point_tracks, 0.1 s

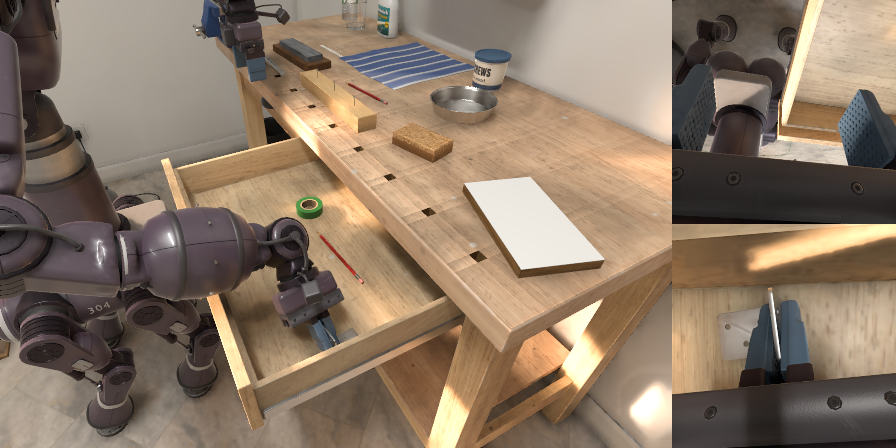R -13 187 644, 42 91 0, -83 39 -41, 2. L -199 -362 940, 2 76 65, 45 57 -69, 94. Camera 587, -2 -76 -65
0: (294.6, 272.2, 0.644)
1: (332.4, 337.2, 0.648)
2: (320.7, 344.2, 0.639)
10: (240.3, 9.8, 0.862)
11: (257.1, 74.7, 0.901)
12: (242.0, 59.7, 0.979)

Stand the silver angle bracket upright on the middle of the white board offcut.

0: (293.0, 270.0, 0.641)
1: (330.4, 335.6, 0.645)
2: (319.7, 342.1, 0.637)
